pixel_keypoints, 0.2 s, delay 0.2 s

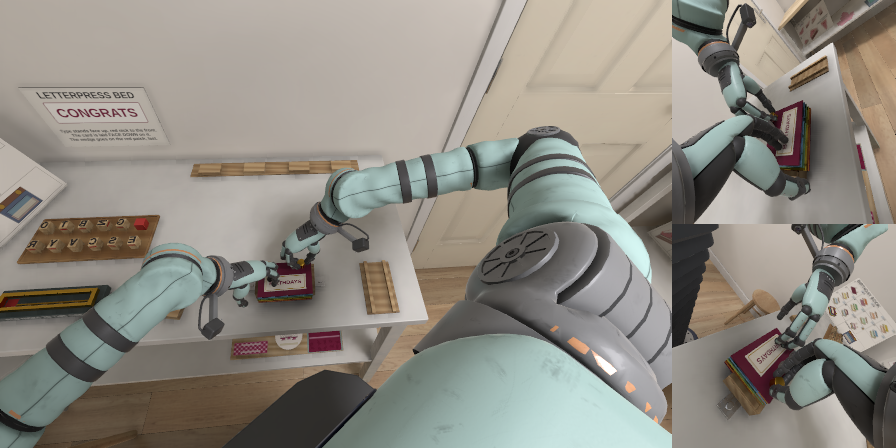R -70 80 630, -3 61 79, -97 17 -18, 8, tips 12 30 103, 18 51 105, 3 52 105. L -151 132 589, -4 60 80, -72 54 -44, 53, tips 13 -7 104, 18 -72 105, 3 -73 105. Base. Head -40 49. Camera 1415, 5 -61 -79

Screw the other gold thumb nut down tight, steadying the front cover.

R462504498469559490461553506t501504499i499496499m500498500 L412555515405621507438584513t500500500i500500500m500496502 B500500500 E500500
